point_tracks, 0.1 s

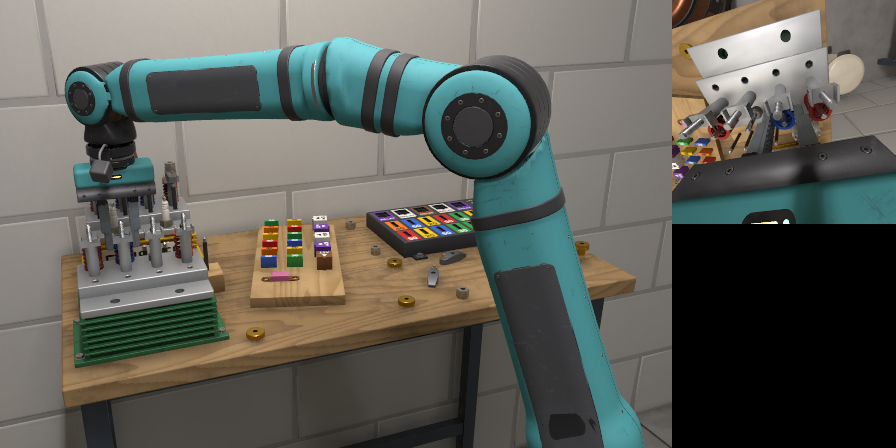R -329 24 1042, 1 94 35, -94 13 -33, 28. Base. Camera 531, 0 -94 -35
0: (112.1, 163.1, 1.001)
1: (137.3, 236.5, 1.050)
2: (105.2, 240.7, 1.034)
base: (0.000, 0.000, 0.000)

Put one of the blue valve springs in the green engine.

0: (112.2, 166.0, 1.002)
1: (128.5, 240.4, 1.047)
2: (114.7, 242.2, 1.040)
